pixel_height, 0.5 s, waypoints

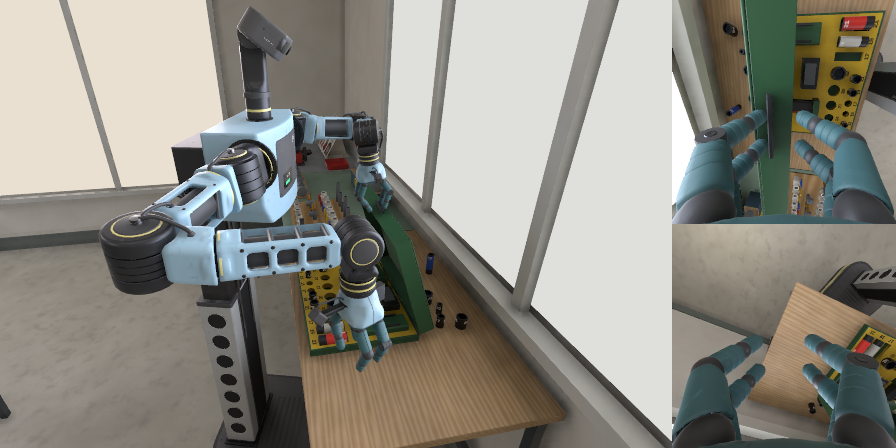R 36 497 485, 2 100 -1, -56 2 83, 43, tips 19 -30 131, 19 29 131, -19 29 131, -19 -30 131. L 112 446 1018, 14 99 3, -97 15 -19, 30, tips 19 20 131, 19 -26 132, -19 -26 132, -19 20 131. Base. Camera 812, 0 45 89, 100 1 0

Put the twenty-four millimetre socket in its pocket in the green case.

R357348316500500500501t500501500m500500500r500500500 L371184414494460503495t500500500i500505499m500505499r500501500 B500500500
